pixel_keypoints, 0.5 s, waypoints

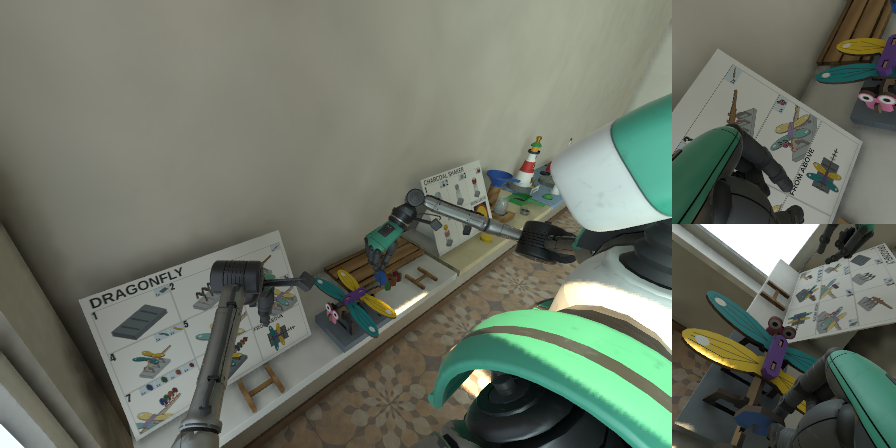R 123 128 878, -8 87 49, -82 22 -53, 0, tips 15 38 124, 17 54 125, 6 44 63, -10 43 56, -22 42 51. L -146 193 650, -4 86 51, 5 51 -86, 6, tips 15 -32 124, 15 -62 126, 6 -44 74, -10 -40 66, -21 -39 60. Base. Camera 1498, 4 -86 -51

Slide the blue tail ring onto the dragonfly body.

R548515502544567502539570502t501510497i502490496m500500500r500500500l501499500 L426568499430639504431629496t500500500i500500500m500500499r500500499l500500500 B500500500
